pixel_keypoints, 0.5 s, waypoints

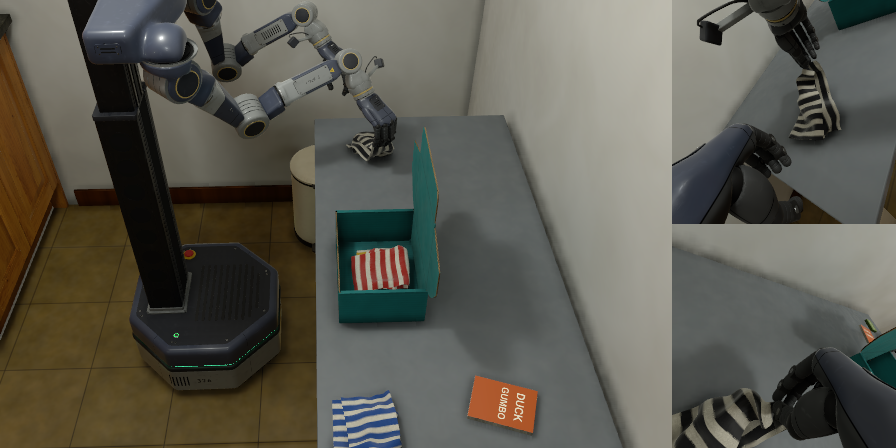R 128 -235 1897, 0 73 69, 76 45 -48, 0, tips 16 44 122, 21 56 125, 4 54 124, -12 51 122, -28 53 109. L 6 -409 2058, 5 75 66, -82 -34 45, 36, tips 15 -21 124, 21 -73 125, 4 -72 125, -12 -73 122, -28 -75 109. Base. Camera 2044, 0 -72 -69

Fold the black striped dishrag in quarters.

R555346495550398495556401496t501507498i499493497m500499499r500500500l500501500 L502261490493311490513317492t500500500i500500500m500501500r500499500l500500500 B500500500
